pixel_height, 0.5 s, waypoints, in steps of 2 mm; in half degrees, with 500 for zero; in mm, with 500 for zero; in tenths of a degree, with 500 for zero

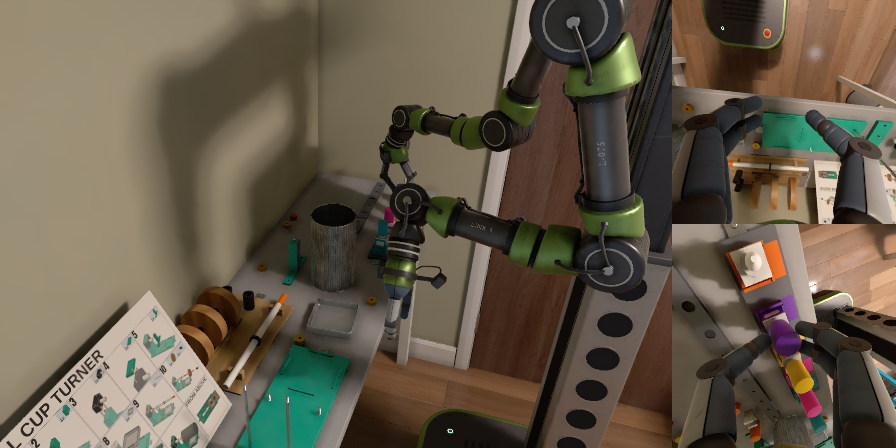R 213 851 1580, 23 97 -13, 82 -26 -51, 26, tips 0 -22 145, 12 20 146, -12 20 146. L 128 758 855, 0 100 0, -30 0 -95, 47, tips 0 33 145, 12 -31 147, -12 -31 147. Base. Camera 1751, 1 53 85, 100 -2 0

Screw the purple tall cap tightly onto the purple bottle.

R399187450499370500508t500497500i500504500m500504500 L395320496500500500501t500500500i500499500m500499500
